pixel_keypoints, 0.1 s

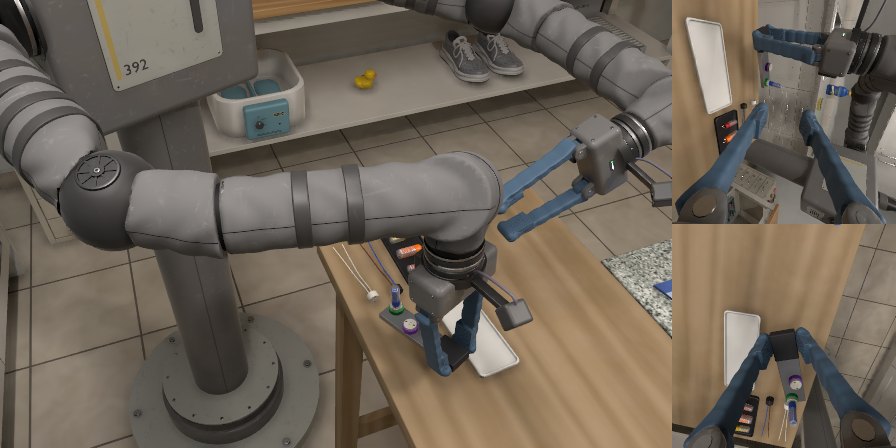R 145 159 729, 12 75 65, -75 49 -44, 31. L 222 -12 755, -84 54 6, -44 -60 -67, 44. Camera 695, 0 -72 -70

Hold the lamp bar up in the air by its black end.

R611568511624647508608682510 L748418508664468505674512505
